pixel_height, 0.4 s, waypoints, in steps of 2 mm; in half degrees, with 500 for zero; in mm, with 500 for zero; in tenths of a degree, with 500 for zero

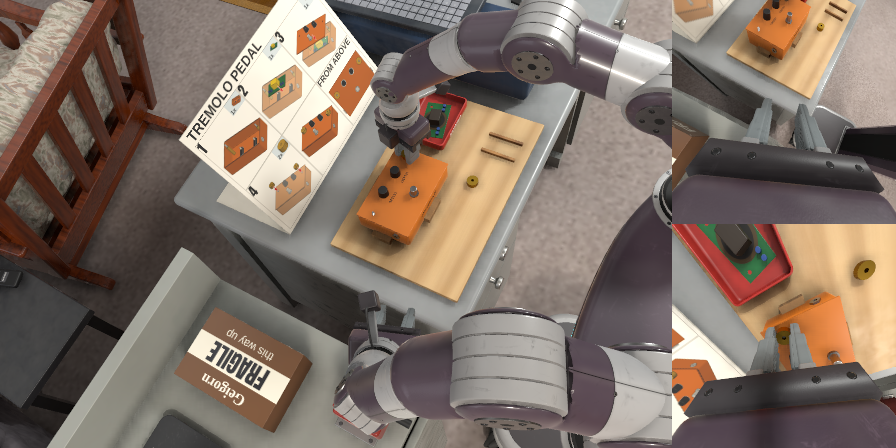R -58 996 633, 0 100 0, 68 0 -73, 20. L -85 905 275, 11 73 67, 99 0 -17, 34. Base. Camera 1827, -18 88 44, 98 19 0

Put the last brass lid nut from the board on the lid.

R405151415499609501480 L395317461 B501500500
